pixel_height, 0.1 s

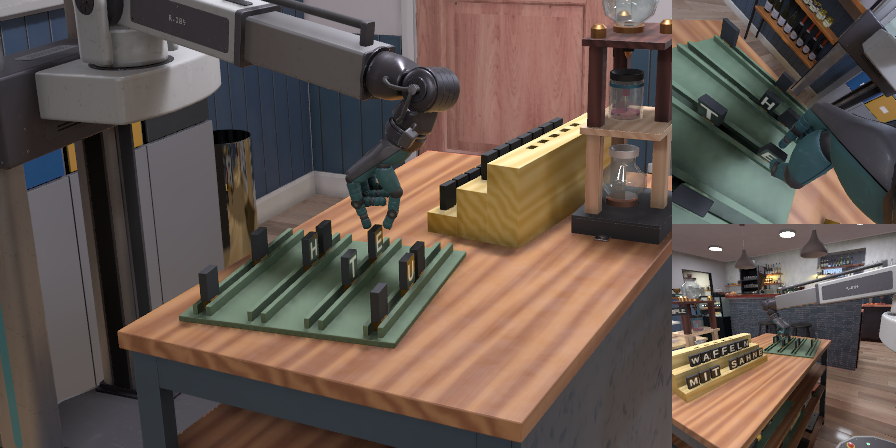R 36 581 1671, 10 99 -4, -93 11 36, 6, tips 15 29 122, 16 63 122, 6 37 87, -8 31 78, -18 32 70. Camera 664, -2 33 94, 100 5 0

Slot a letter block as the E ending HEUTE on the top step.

R375228070500500500495t500504500i500498500m500500500r500500500l500500501
